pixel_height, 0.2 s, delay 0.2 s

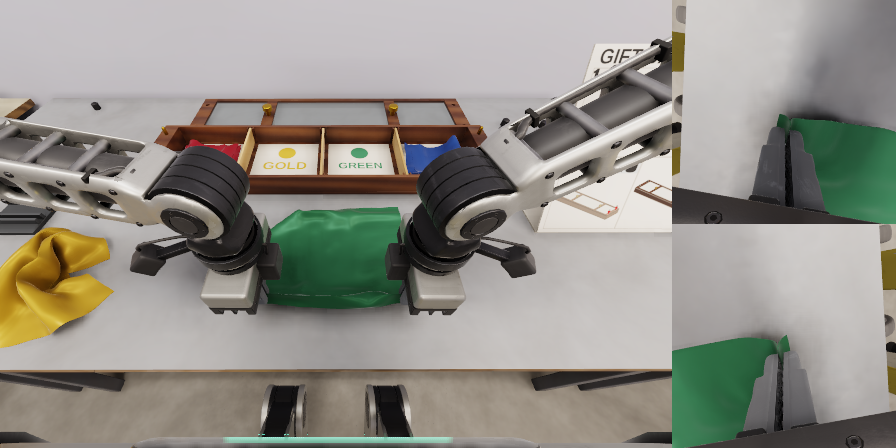R 105 368 156, -1 100 0, -1 0 -100, 2. L -111 367 157, 0 100 0, 1 0 100, 2. Base. Head 0 52. Camera 408, 0 79 61, 100 0 0

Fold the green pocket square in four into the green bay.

R415267096500499500502 L251267096500499500499 B500500500
